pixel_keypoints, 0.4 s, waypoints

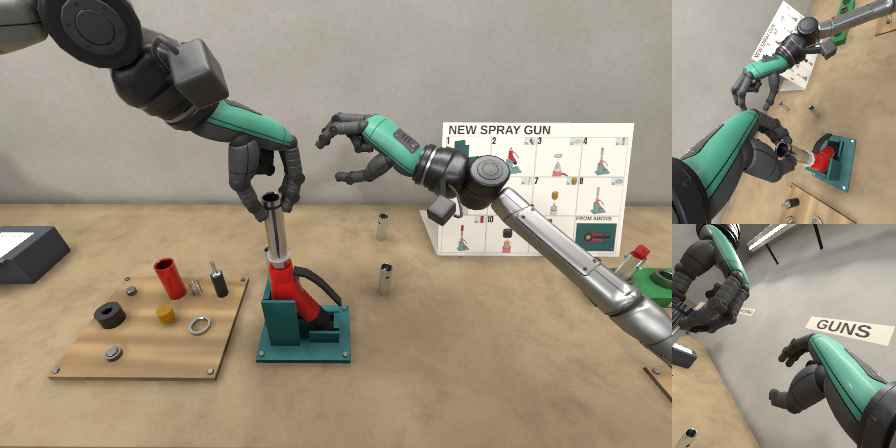R -3 -106 476, -76 15 63, -43 -85 -32, 45, tips 15 17 124, 23 77 125, 6 77 125, -10 40 66, -22 39 59. L -80 -23 364, -1 80 60, -70 42 -57, 17, tips 17 -31 124, 24 -63 125, 6 -62 125, -10 -40 58, -22 -41 52. Base. Head 0 22. Camera 1208, 0 -81 -59

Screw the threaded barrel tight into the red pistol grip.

R563364502506426500490376504t500500500i500499500m500500500r500500501l501500500 L421323514426470541445471480t500482494i499506498m501509496r500500500l500500499 B500501500
